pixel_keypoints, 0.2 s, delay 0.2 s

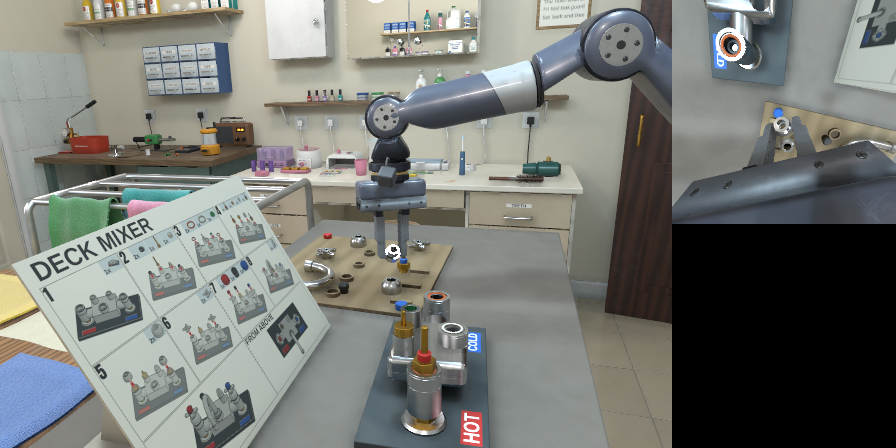R 96 44 866, 5 98 21, -99 8 -13, 26. Base. Camera 416, -4 -96 -28

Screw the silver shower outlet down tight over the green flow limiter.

R560444429573554345560555352 B500500500
